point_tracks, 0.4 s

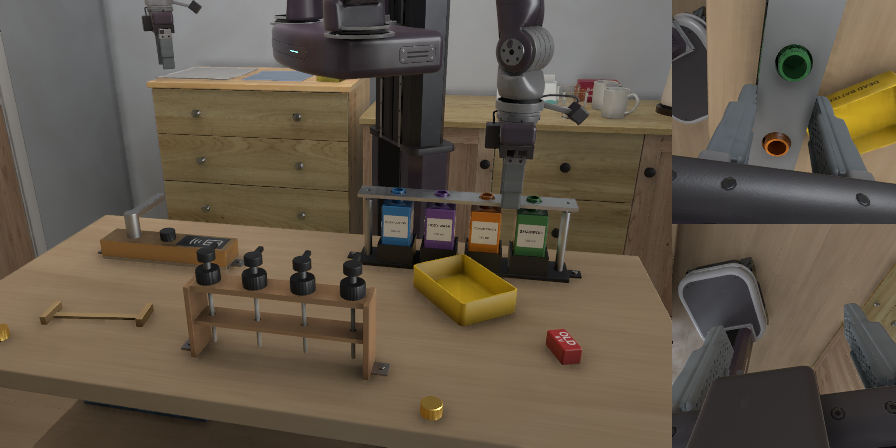R -438 -418 1557, 2 93 38, -36 -35 87, 94. L 277 -45 958, 1 93 37, -23 37 -90, 43. Base. Camera 453, -2 -93 -38
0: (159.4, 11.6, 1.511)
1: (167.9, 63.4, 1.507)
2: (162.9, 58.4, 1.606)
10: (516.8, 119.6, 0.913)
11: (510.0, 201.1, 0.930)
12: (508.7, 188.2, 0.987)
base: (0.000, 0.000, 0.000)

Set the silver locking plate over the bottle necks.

0: (159.4, 11.6, 1.511)
1: (167.9, 63.4, 1.507)
2: (162.8, 58.4, 1.606)
10: (516.4, 125.3, 0.917)
11: (509.3, 205.6, 0.937)
12: (508.1, 194.0, 0.987)
